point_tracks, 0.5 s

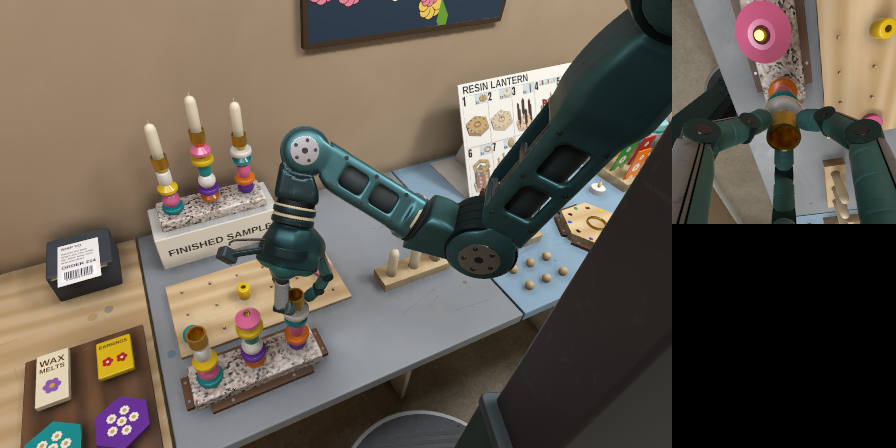R -67 117 695, -3 73 69, 27 -65 70, 28, tips 0 -22 153, 19 11 152, -20 11 152. Base. Camera 730, 3 -73 -68
0: (290.4, 244.0, 0.613)
1: (288.3, 307.0, 0.678)
2: (298.3, 284.3, 0.712)
3: (0.000, -0.022, 0.153)
4: (0.019, 0.011, 0.152)
5: (-0.020, 0.011, 0.152)
base: (0.000, 0.000, 0.000)

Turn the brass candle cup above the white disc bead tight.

0: (290.7, 244.1, 0.613)
1: (290.1, 302.3, 0.686)
2: (297.2, 288.6, 0.706)
3: (0.000, -0.003, 0.144)
4: (-0.004, -0.002, 0.139)
5: (0.003, -0.002, 0.140)
